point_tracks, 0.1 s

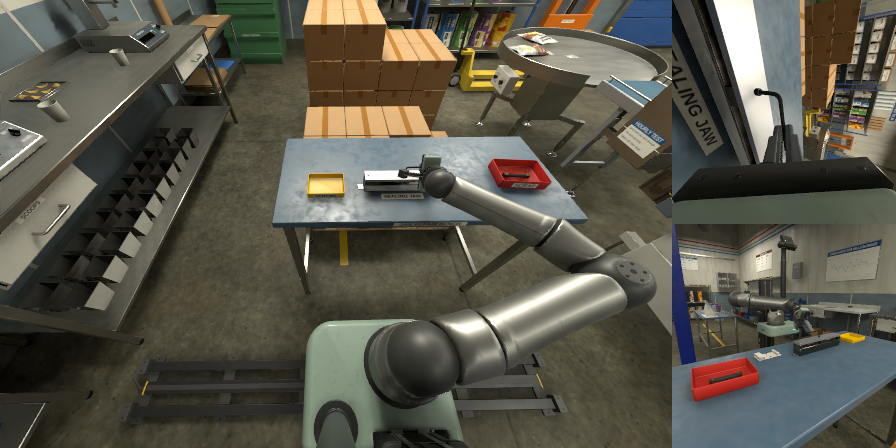R 308 -200 795, 14 -42 90, 0 -90 -43, 4. Base. Camera 632, 0 -58 -82
0: (429.6, 174.3, 0.688)
1: (421.1, 170.0, 0.800)
2: (422.2, 163.2, 0.790)
base: (0.000, 0.000, 0.000)

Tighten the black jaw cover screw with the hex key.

0: (423.3, 176.4, 0.682)
1: (420.7, 172.4, 0.792)
2: (422.1, 166.7, 0.783)
